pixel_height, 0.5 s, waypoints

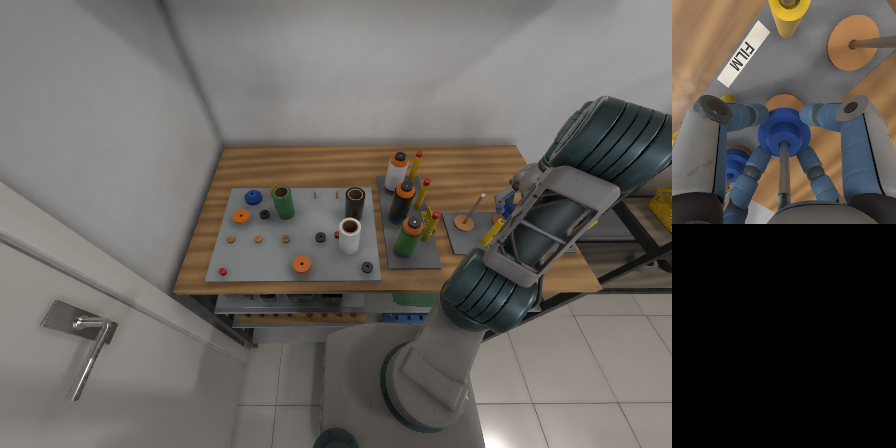R 515 605 474, 0 100 0, 3 0 100, 50, tips 0 -35 157, 35 0 157, 0 34 157, -34 0 157. Base. Head 2 55. Camera 686, 0 82 57, 100 0 0

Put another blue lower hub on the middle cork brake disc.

R510212066500501500485t500509497i486500494m500486495r514500495 B500500500
